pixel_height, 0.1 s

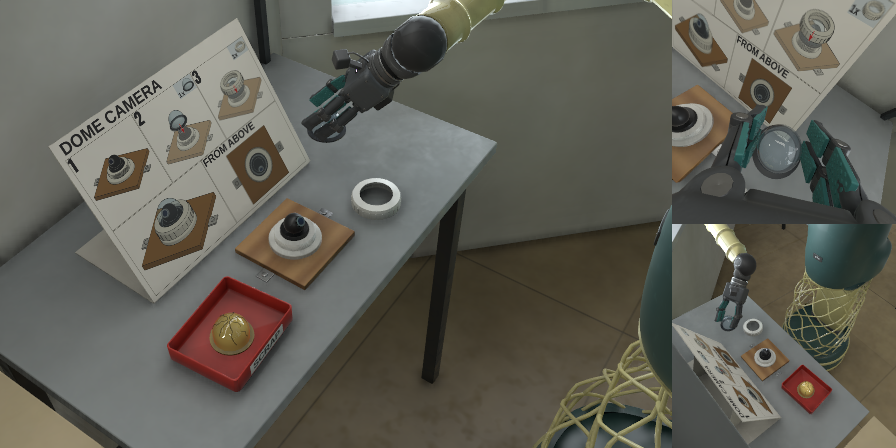R -37 871 1088, -69 71 14, 19 -1 98, 55. Camera 1017, -1 73 69, 100 1 0

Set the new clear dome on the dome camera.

R311132145500492500496
